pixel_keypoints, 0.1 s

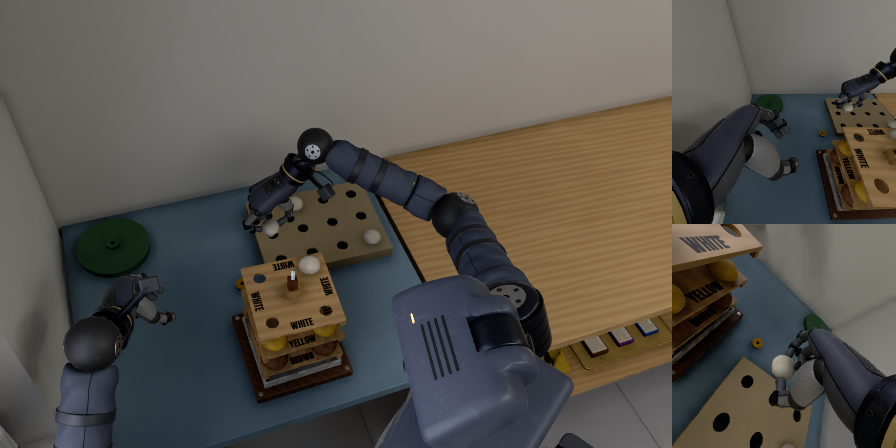R -143 10 1384, -7 64 77, -91 28 -31, 20, tips 17 22 107, 17 70 108, 6 45 66, -10 42 58, -22 41 52. L -292 134 1075, 42 27 87, 59 65 -49, 40, tips 15 -19 124, 24 -74 126, 6 -74 125, -10 -40 66, -21 -39 60. Base. Camera 1199, 7 -64 -77

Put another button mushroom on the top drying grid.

R431459460437513462425519464t500503499i500494498m500500499r500499500l500500500 L274599500335639499317598501t500500500i500500500m500500500r500500500l500500499
